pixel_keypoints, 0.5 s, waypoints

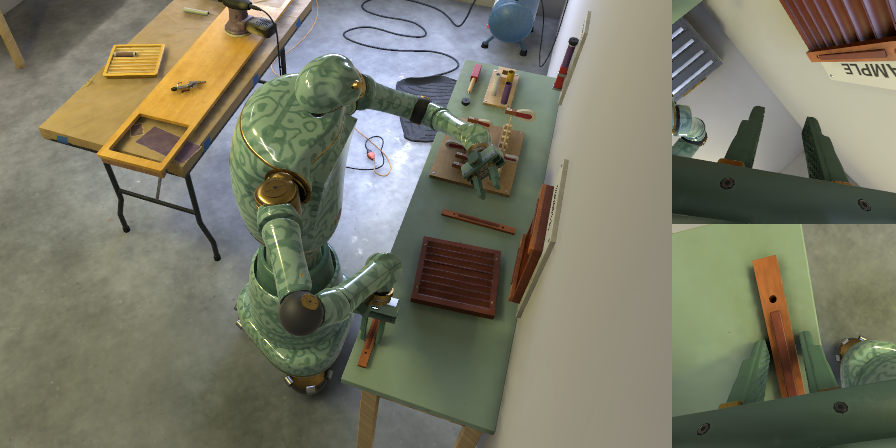R 90 291 1517, -12 88 47, -95 -24 20, 31. L 398 -90 1524, -1 73 -69, 66 -51 -55, 38. Camera 1361, 0 -65 -76

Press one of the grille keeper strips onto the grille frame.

R541608498540666500528661497 L643403500659438501642456501
